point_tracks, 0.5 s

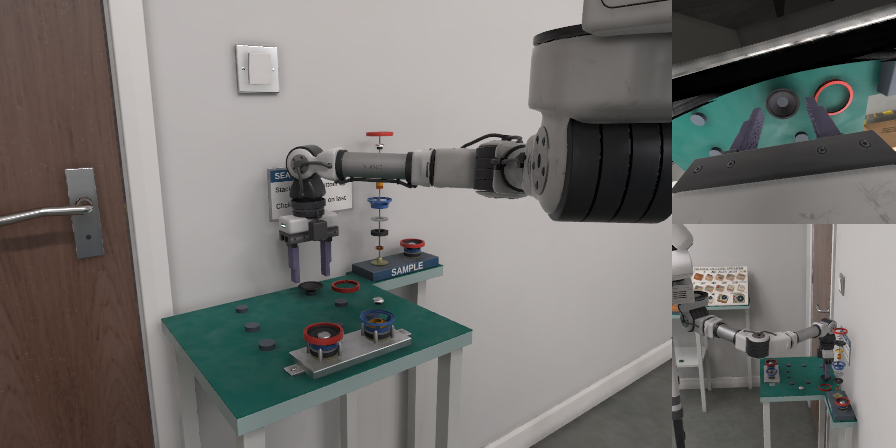R -51 99 974, 2 97 22, 83 -14 53, 60. Base. Camera 354, -2 -98 -22
0: (307.6, 214.0, 0.947)
1: (292.5, 275.7, 0.952)
2: (326.3, 268.0, 0.995)
base: (0.000, 0.000, 0.000)

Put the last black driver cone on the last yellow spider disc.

0: (307.5, 218.9, 0.947)
1: (292.4, 280.5, 0.953)
2: (326.1, 272.6, 0.995)
